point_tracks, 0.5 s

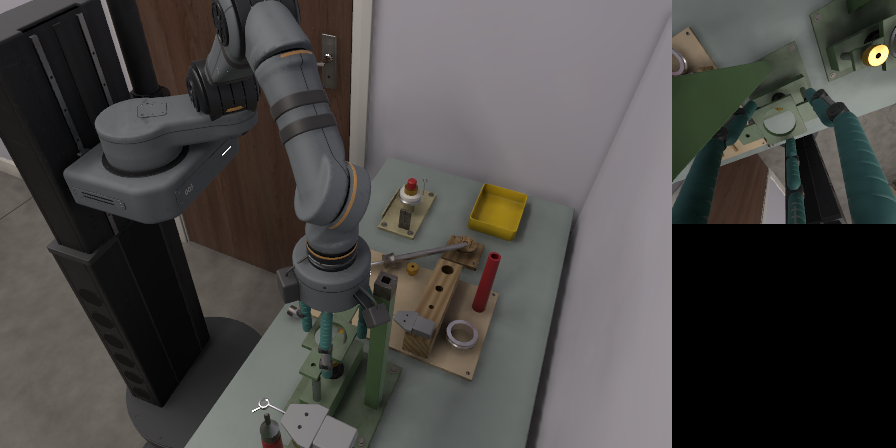R -6 181 760, 0 73 69, -14 68 -72, 84. Base. Camera 805, 0 -73 -68
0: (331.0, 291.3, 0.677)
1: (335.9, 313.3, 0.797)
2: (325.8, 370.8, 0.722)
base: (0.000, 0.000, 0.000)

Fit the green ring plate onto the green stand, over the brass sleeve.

0: (332.9, 294.1, 0.683)
1: (337.1, 317.6, 0.799)
2: (328.1, 369.8, 0.731)
